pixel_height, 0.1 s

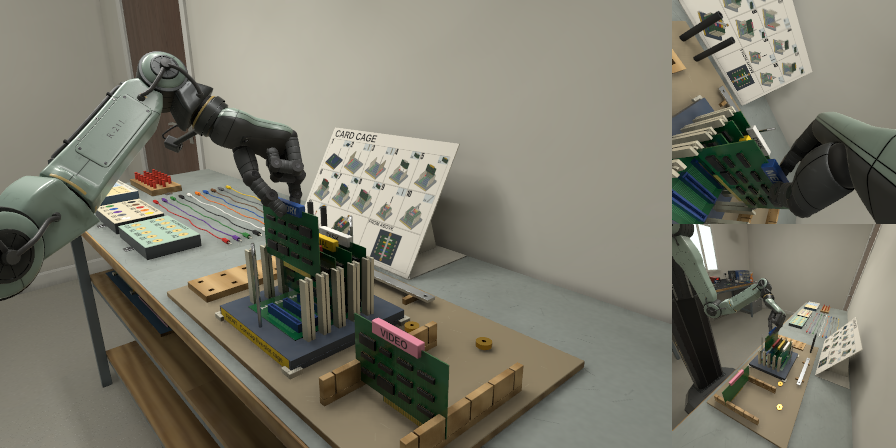R -85 217 767, 37 82 -43, 82 -8 56, 0, tips 20 43 148, 22 68 150, 8 55 76, -14 52 67. Base. Camera 447, -1 32 95, 100 4 0

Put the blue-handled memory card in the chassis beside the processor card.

R288221198500500499501t502514496i502485494m500499500r500500500 B500500500
